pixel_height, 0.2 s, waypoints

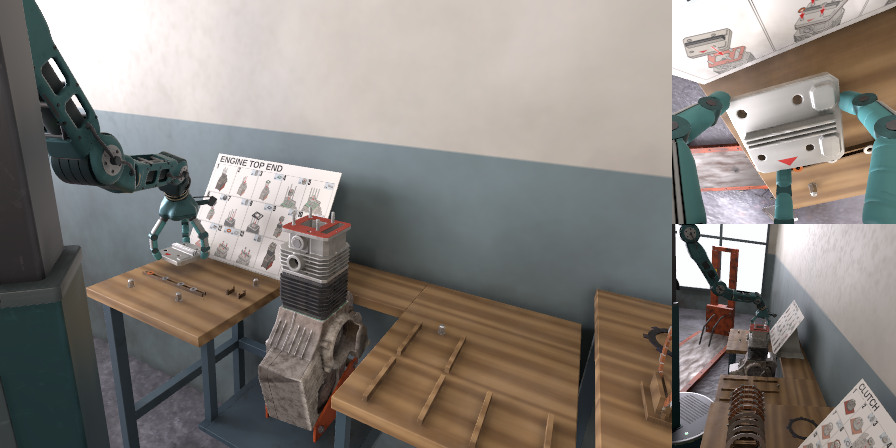R -388 440 1050, 0 100 0, 17 0 -99, 113, tips 0 -66 153, 58 33 153, -53 31 152. Base. Camera 485, 1 32 95, 100 -4 0

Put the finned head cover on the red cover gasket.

R181248046500500500485t500525499i470482498m530481496 B500500500
